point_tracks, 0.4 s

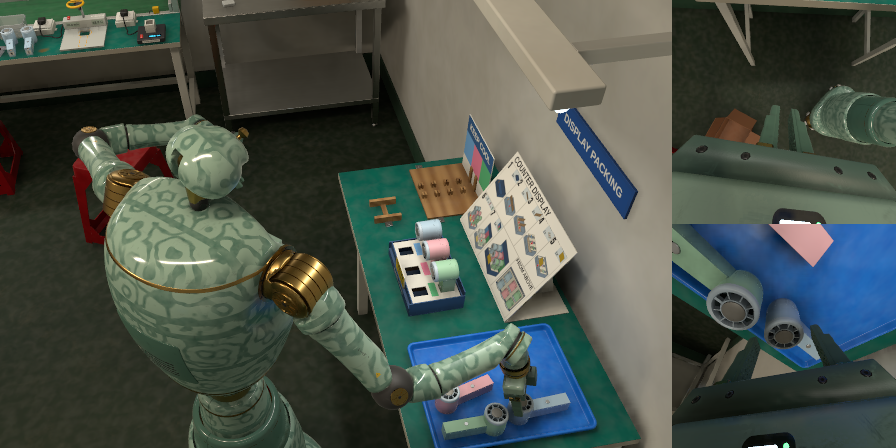R 446 420 1555, 27 73 62, 30 -68 67, 71. L -294 -127 1933, 45 65 62, -7 71 -70, 14. Base. Camera 1489, -2 -70 -71
0: (514.4, 367.0, 1.480)
1: (517.0, 412.9, 1.524)
2: (521.1, 380.5, 1.586)
10: (215.1, 152.5, 1.859)
11: (236.6, 184.7, 1.921)
12: (238.6, 177.3, 1.945)
base: (0.000, 0.000, 0.000)

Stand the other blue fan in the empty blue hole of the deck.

0: (515.6, 375.2, 1.498)
1: (518.2, 419.5, 1.545)
2: (522.2, 388.1, 1.603)
